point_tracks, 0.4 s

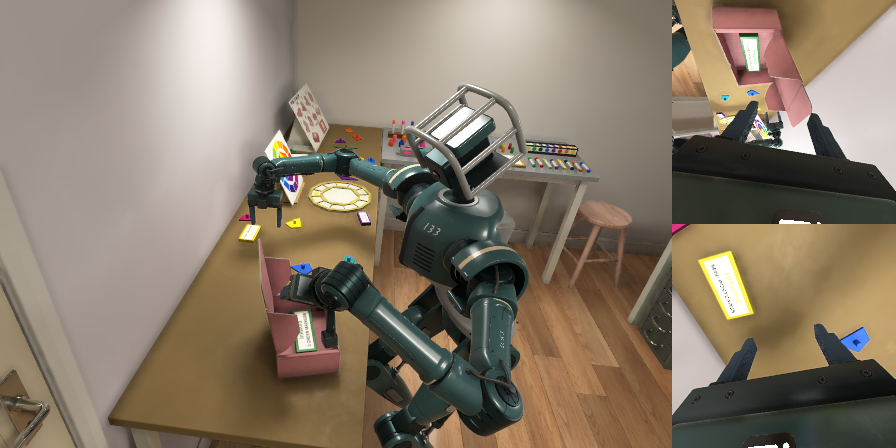R -245 -6 1525, -4 86 51, 99 10 -8, 81. L -68 152 890, -40 25 88, -91 -26 -33, 70. Base. Camera 916, 5 -85 -52
0: (263.9, 190.7, 1.463)
1: (251.3, 219.8, 1.529)
2: (279.4, 222.7, 1.520)
10: (323.4, 290.3, 0.785)
11: (281.0, 292.5, 0.876)
12: (321.7, 301.6, 0.905)
base: (0.000, 0.000, 0.000)

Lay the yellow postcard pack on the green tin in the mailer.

0: (249.0, 180.9, 1.525)
1: (237.0, 208.6, 1.595)
2: (264.3, 212.8, 1.578)
10: (323.4, 290.2, 0.785)
11: (280.9, 292.5, 0.876)
12: (321.7, 301.6, 0.905)
